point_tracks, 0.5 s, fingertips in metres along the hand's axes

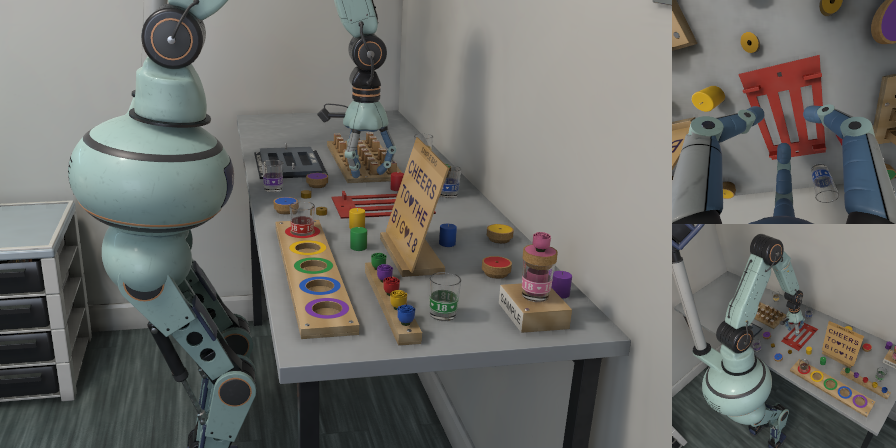R 62 -123 1677, -1 93 36, 55 -29 78, 52, tips 0 -34 146, 30 17 147, -30 17 146. Base. Camera 594, 1 -93 -37
0: (364.9, 112.5, 1.634)
1: (354.8, 170.7, 1.649)
2: (372.0, 162.8, 1.706)
3 thumb: (0.000, -0.034, 0.146)
4 index: (0.030, 0.017, 0.147)
5 middle: (-0.030, 0.017, 0.146)
base: (0.000, 0.000, 0.000)

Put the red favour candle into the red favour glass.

0: (392.2, 106.6, 1.727)
1: (381.2, 161.4, 1.745)
2: (399.8, 154.7, 1.797)
5 middle: (-0.029, 0.018, 0.146)
